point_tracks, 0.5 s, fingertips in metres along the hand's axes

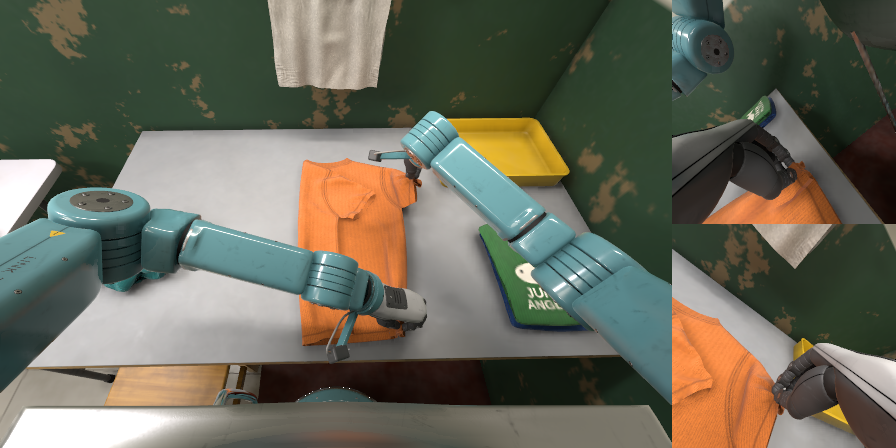R 175 -113 687, 6 55 84, 30 -81 51, 0, tips 15 48 121, 22 53 124, 4 53 123. L 116 184 546, 10 55 83, -99 11 4, 0, tips 17 -42 122, 22 -57 125, 4 -56 124. Base. Head 0 56. Camera 593, 0 -56 -83
0: (419.7, 133.3, 0.586)
1: (409.5, 177.7, 0.682)
2: (410.9, 171.5, 0.692)
3 thumb: (0.015, 0.048, 0.121)
4 index: (0.022, 0.053, 0.124)
5 middle: (0.004, 0.053, 0.123)
10: (403.9, 301.0, 0.447)
11: (392.5, 323.1, 0.546)
12: (403.3, 322.0, 0.545)
13 thumb: (0.017, -0.042, 0.122)
14 index: (0.022, -0.057, 0.125)
15 middle: (0.004, -0.056, 0.124)
base: (0.000, 0.000, 0.000)
head: (-0.001, 0.978)

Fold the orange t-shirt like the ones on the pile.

0: (398.1, 120.9, 0.560)
1: (394.2, 168.3, 0.656)
2: (394.4, 161.6, 0.666)
3 thumb: (0.018, 0.064, 0.113)
4 index: (0.020, 0.039, 0.118)
5 middle: (0.004, 0.047, 0.121)
10: (389.3, 299.2, 0.438)
11: (387.3, 321.8, 0.537)
12: (398.4, 320.5, 0.535)
13 thumb: (0.018, -0.061, 0.113)
14 index: (0.020, -0.041, 0.118)
15 middle: (0.004, -0.050, 0.121)
